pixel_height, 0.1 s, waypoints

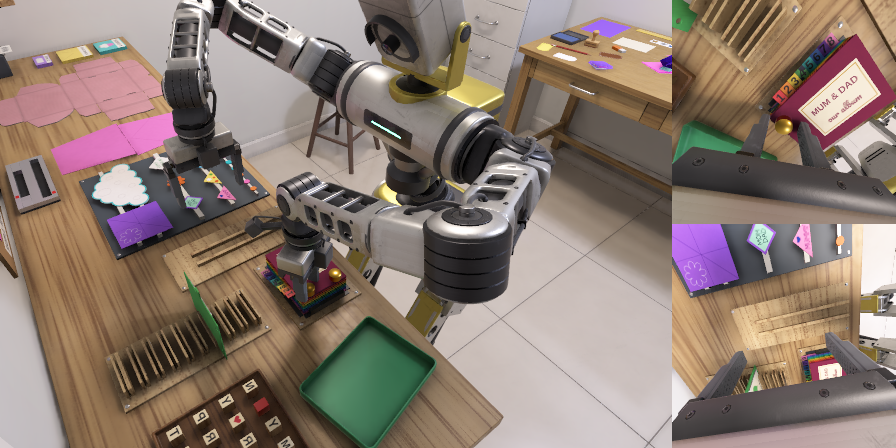R -245 538 680, 1 100 0, 81 0 59, 110. L -54 632 518, 0 100 0, 39 0 92, 40. Base. Camera 697, 0 68 73, 100 0 0

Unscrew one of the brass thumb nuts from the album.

R210188159500499500500 L307285061500499500500 B500500500
